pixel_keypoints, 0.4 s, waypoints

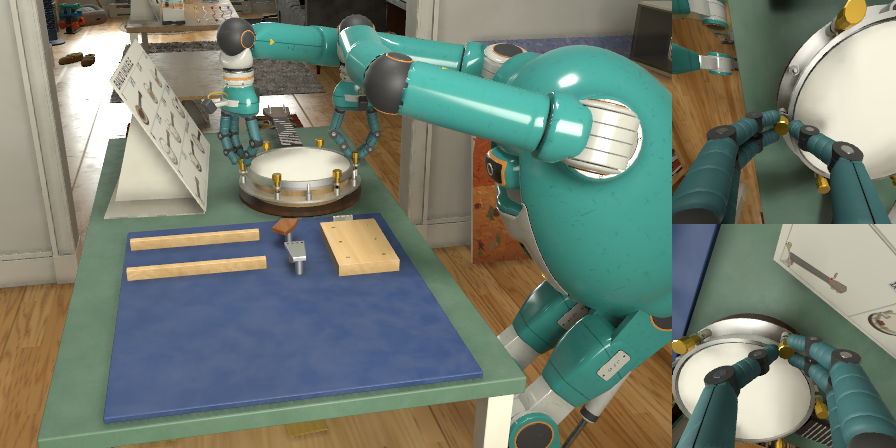R -186 -133 1477, 0 92 40, -72 -28 64, 8, tips 0 -13 145, 12 11 146, -12 12 146. L 38 -151 1518, 0 92 40, -99 5 -11, 8, tips 0 13 145, 12 -12 146, -12 -12 145. Base. Camera 568, 0 -91 -41

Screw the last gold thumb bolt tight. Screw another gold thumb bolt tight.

R402310499404401499406396500t500512495i500494498m500492497 L519302500515386506521390495t500489495i500510497m500507498
